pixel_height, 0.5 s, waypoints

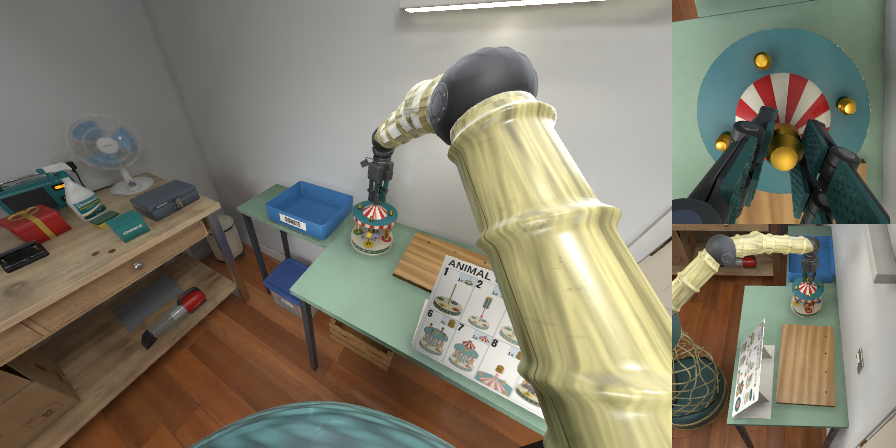R 164 473 772, 0 100 1, 82 0 57, 24. Camera 711, 0 62 78, 100 0 0

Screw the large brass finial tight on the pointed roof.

R376196237500438500511
